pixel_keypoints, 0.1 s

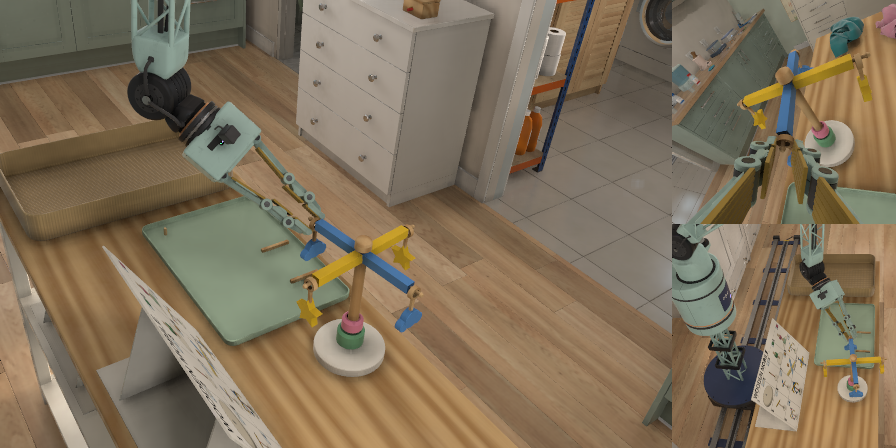R -54 -12 1237, 73 65 21, -63 76 -15, 23. Camera 946, 9 -81 -58

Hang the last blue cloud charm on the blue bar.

R420423501480471501459507499
